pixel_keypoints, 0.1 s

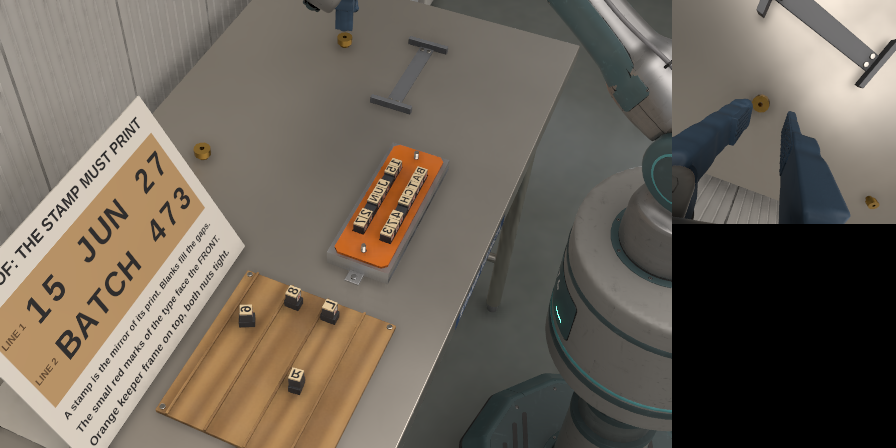R 16 -378 1710, -2 67 75, -17 73 -66, 40. Base. Camera 1129, 0 -66 -76

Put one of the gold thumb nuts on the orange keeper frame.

R506133518507190518505219519 B500500500
